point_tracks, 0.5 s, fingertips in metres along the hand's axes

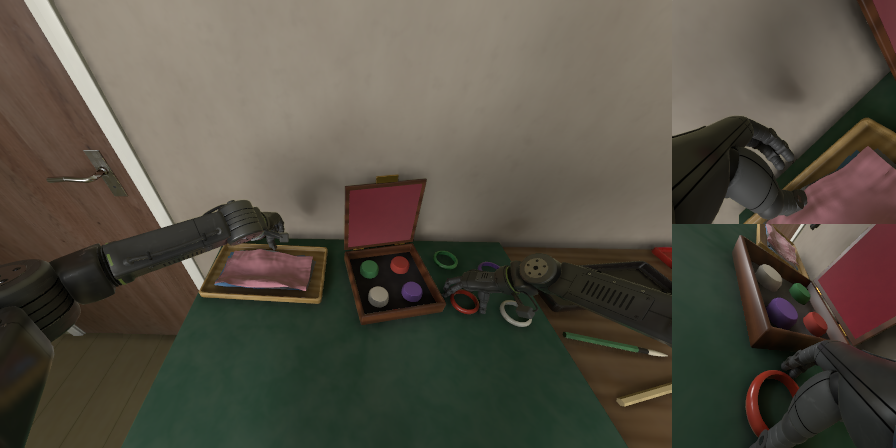R 334 200 671, -2 74 67, -82 -39 42, 79, tips 12 -6 104, 20 85 105, 5 85 105, -8 33 55, -18 33 50. L -158 40 684, 1 65 76, -9 75 -65, 30, tips 13 -18 105, 20 -61 105, 5 -61 105, -8 -33 56, -18 -32 50. Base. Head 0 41. Camera 604, 0 -75 -66
0: (481.5, 271.4, 0.591)
1: (483.4, 310.1, 0.650)
2: (444.2, 290.4, 0.692)
3 thumb: (0.012, -0.006, 0.104)
4 index: (0.020, 0.085, 0.105)
5 middle: (0.005, 0.085, 0.105)
6 ring: (-0.008, 0.033, 0.055)
7 little: (-0.018, 0.033, 0.050)
10: (265.6, 206.5, 0.593)
11: (273.0, 245.9, 0.667)
12: (277.6, 230.9, 0.700)
13 thumb: (0.013, -0.018, 0.105)
14 index: (0.020, -0.061, 0.105)
15 middle: (0.005, -0.061, 0.105)
16 ring: (-0.008, -0.033, 0.056)
17 little: (-0.018, -0.032, 0.050)
base: (0.000, 0.000, 0.000)
head: (-0.001, 0.717)

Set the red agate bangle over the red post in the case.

0: (481.7, 271.5, 0.589)
1: (477.7, 307.3, 0.655)
2: (449.6, 293.1, 0.684)
3 thumb: (0.013, 0.001, 0.104)
4 index: (0.020, 0.075, 0.106)
5 middle: (0.005, 0.078, 0.105)
10: (265.5, 206.5, 0.593)
11: (273.0, 245.9, 0.668)
12: (277.6, 230.9, 0.700)
14 index: (0.020, -0.062, 0.105)
17 little: (-0.017, -0.033, 0.050)
